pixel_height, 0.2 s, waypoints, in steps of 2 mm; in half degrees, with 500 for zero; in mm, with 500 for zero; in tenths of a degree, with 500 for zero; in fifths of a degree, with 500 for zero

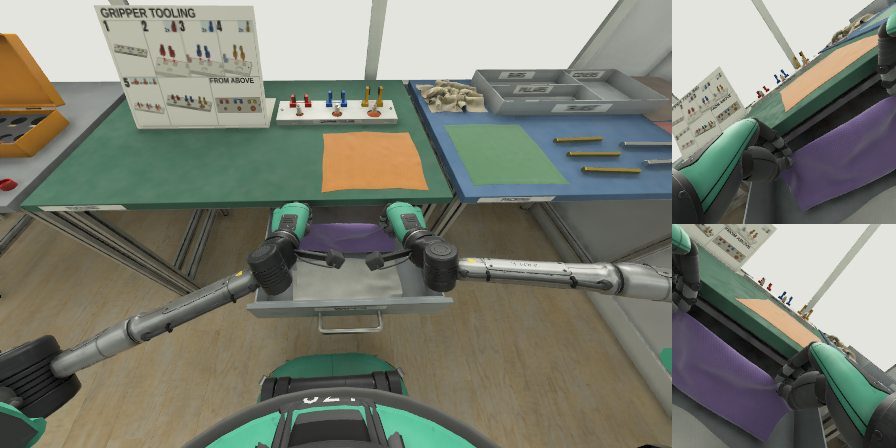R 129 470 322, -10 91 41, -9 -42 90, 0, tips 14 43 123, 21 54 126, 4 53 125, -13 48 122, -28 50 109. L -70 466 318, 7 91 42, -2 42 -91, 0, tips 15 -46 124, 20 -59 126, 4 -56 124, -12 -53 121, -28 -55 109. Base. Head -3 46. Camera 1248, 1 82 57, 100 -1 0

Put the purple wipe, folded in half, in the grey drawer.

R383224387501500500500t504523489i499485494m501494497r500501500l500500500 L306224389502500500501t503474486i499516494m500505498r500500500l500500499 B500500500
